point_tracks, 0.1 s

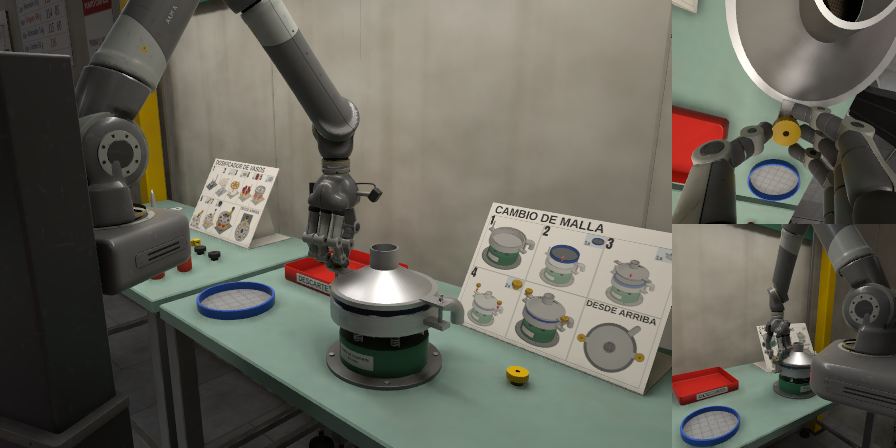R 2 64 1130, 1 97 25, -55 21 -81, 32, tips 0 -26 175, 30 18 175, 0 29 178, -30 18 175. Base. Camera 542, -2 -97 -25
0: (335.4, 198.2, 1.101)
1: (342.6, 250.0, 1.151)
2: (329.4, 256.3, 1.109)
3: (0.000, -0.026, 0.175)
4: (0.030, 0.018, 0.175)
5: (0.000, 0.029, 0.178)
6: (-0.030, 0.018, 0.175)
base: (0.000, 0.000, 0.000)

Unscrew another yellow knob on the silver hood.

0: (334.8, 198.0, 1.098)
1: (336.0, 250.3, 1.146)
2: (334.9, 255.7, 1.110)
3: (0.000, -0.014, 0.171)
4: (0.030, 0.020, 0.176)
5: (0.000, 0.018, 0.176)
6: (-0.030, 0.020, 0.176)
